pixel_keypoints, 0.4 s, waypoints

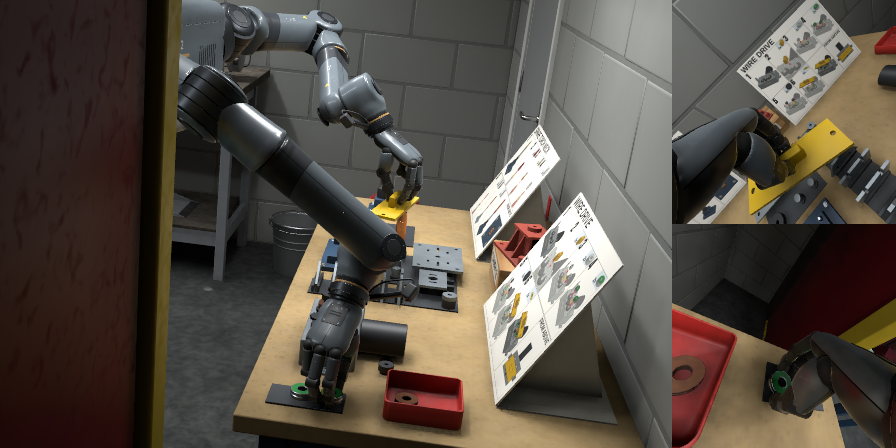R -7 258 1383, -11 95 28, -44 21 -87, 32, tips 16 23 124, 26 72 124, 6 70 125, -13 40 67. L 125 -57 1832, -9 95 30, -92 -20 33, 7, tips 17 -34 123, 24 -57 125, 6 -57 124, -14 -43 56. Base. Camera 1534, 10 -95 -30

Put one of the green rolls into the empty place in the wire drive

R503638499499738493489749504t502520495i499492498m500492497r500500498 L566372500555455499564458500t506462480i498526486m500519489r500500500 B500500500
